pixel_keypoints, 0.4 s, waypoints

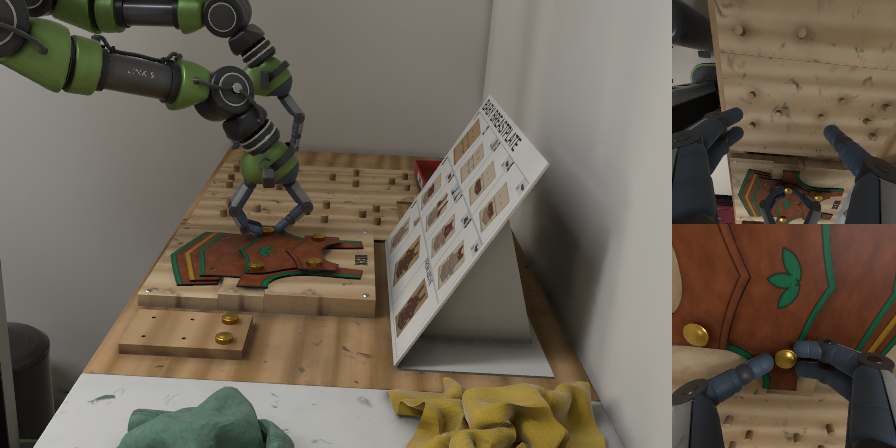R -108 16 1271, -4 94 34, -99 1 -16, 20, tips 0 -19 129, 12 18 131, -12 18 131. L -130 -152 1456, -5 94 33, 100 6 -1, 89, tips 0 53 145, 12 -52 147, -12 -53 146. Base. Camera 453, 4 -94 -33

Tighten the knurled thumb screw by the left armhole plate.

R433405499438514497425513501t500503499i500495499m500495500 L430278500459378500397373500t500500500i500499500m500500500 B500500500
